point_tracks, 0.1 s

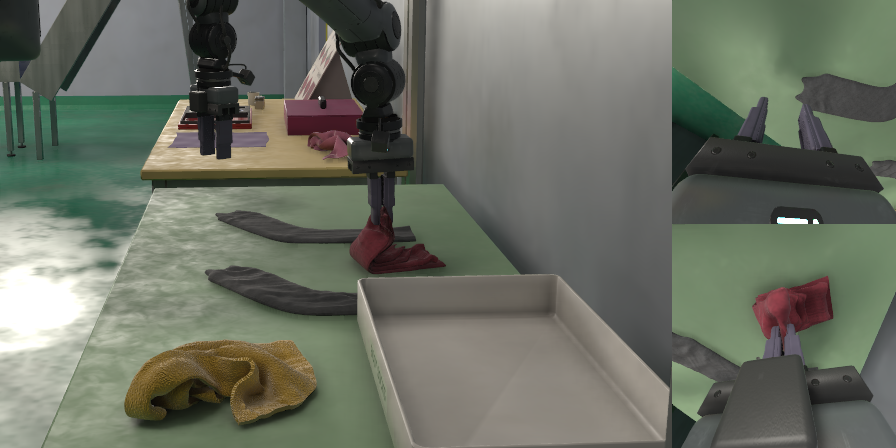R 71 -13 1644, 4 97 24, 99 -7 14, 8. L -228 -139 1998, 0 97 24, 64 19 -74, 44. Base. Camera 1260, 0 -97 -24
0: (378.8, 138.3, 1.615)
1: (372.0, 215.2, 1.642)
2: (389.6, 213.9, 1.646)
10: (213.0, 86.0, 1.969)
11: (224.2, 151.9, 1.974)
12: (205.1, 147.3, 2.022)
base: (0.000, 0.000, 0.000)

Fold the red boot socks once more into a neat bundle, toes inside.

0: (400.7, 153.8, 1.623)
1: (391.8, 229.9, 1.650)
2: (409.1, 229.1, 1.653)
10: (212.9, 86.0, 1.969)
11: (224.0, 151.9, 1.974)
12: (205.0, 147.3, 2.022)
